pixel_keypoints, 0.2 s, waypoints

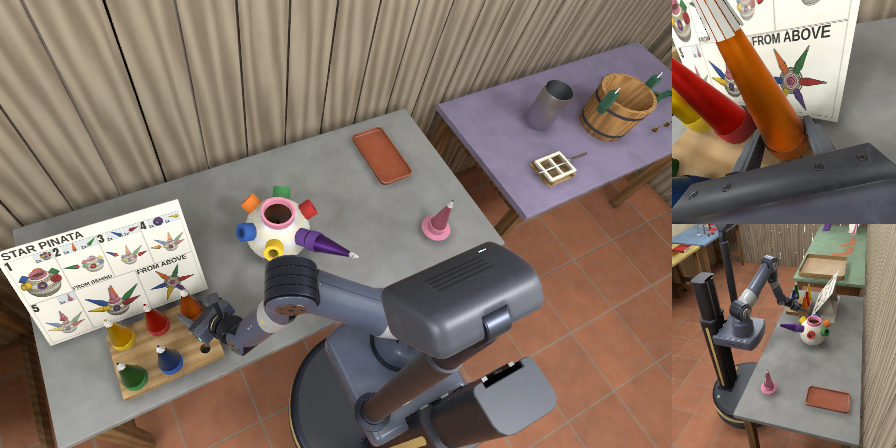R -394 231 1232, -77 -19 61, 55 -68 49, 54. Base. Camera 1275, 12 -50 -86

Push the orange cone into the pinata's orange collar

R381641480346632484362606478 B500500500
